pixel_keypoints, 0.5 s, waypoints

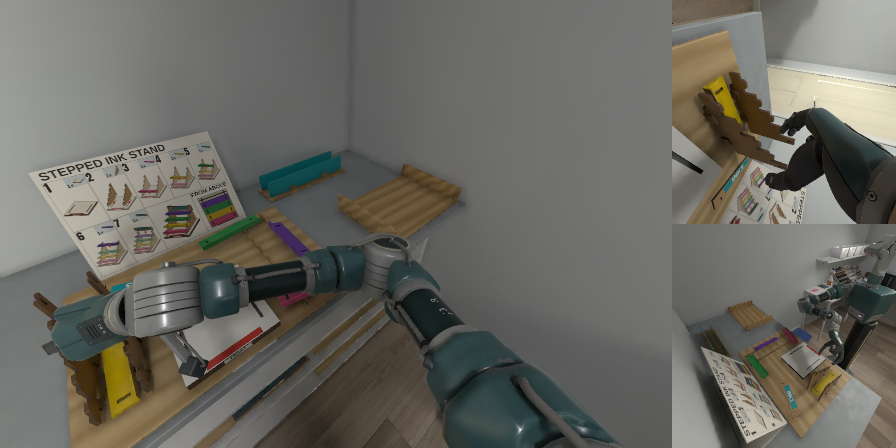R -377 160 427, -53 4 85, -75 44 -49, 69, tips 15 4 124, 24 86 126, 6 90 125, -10 40 66, -21 39 60. Base. Head -21 40. Camera 560, 0 -77 -64

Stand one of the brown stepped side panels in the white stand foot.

R275697599311639565264678589t500507500i500496500m500491500r500500500l500500499 B500500500 E500500
